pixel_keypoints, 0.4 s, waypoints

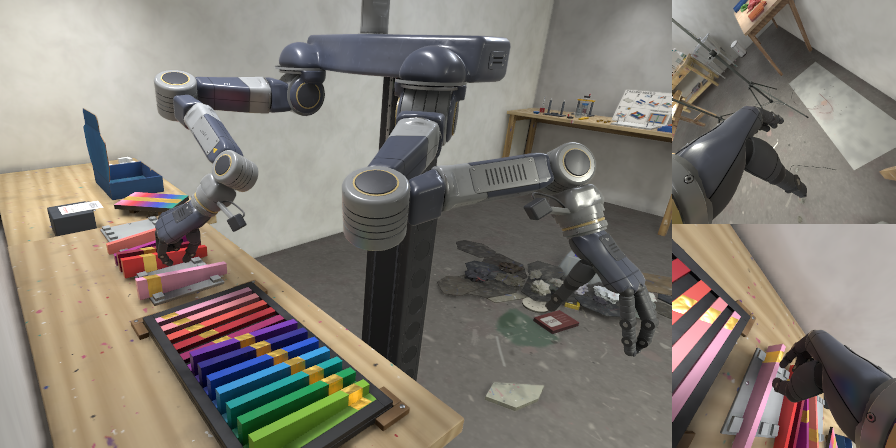R -335 75 908, -24 71 66, -85 17 -49, 8, tips 15 30 124, 15 63 125, 7 43 73, -10 40 66, -21 39 59. L 380 150 641, -9 92 39, -59 -36 72, 96, tips 15 12 123, 21 -106 124, 4 -106 125, -13 -107 122, -28 -104 102. Base. Camera 1371, 3 -92 -38

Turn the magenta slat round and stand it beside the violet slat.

R312468586337525576322523595t500501500i500500500m500500501r500500500l500500500 L779542500715619500793681500 B500500500
